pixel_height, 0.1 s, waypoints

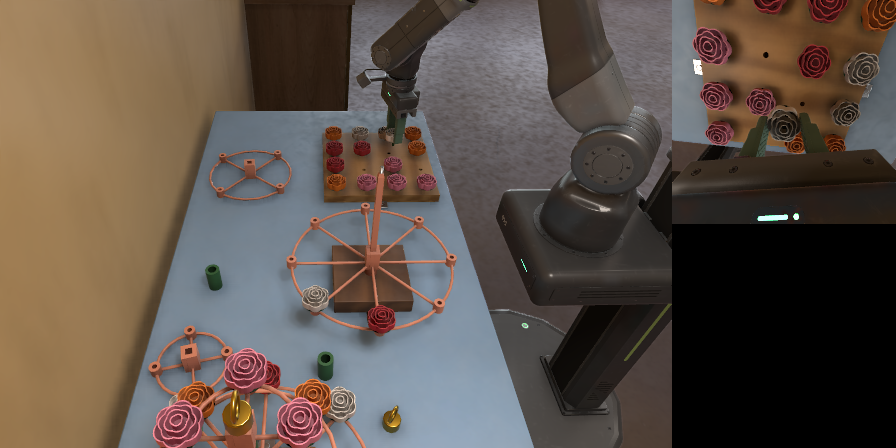R 155 625 1001, 0 100 0, -26 0 97, 39. Base. Camera 727, 1 68 73, 100 -2 0

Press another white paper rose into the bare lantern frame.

R400144119500500500499 B500500500
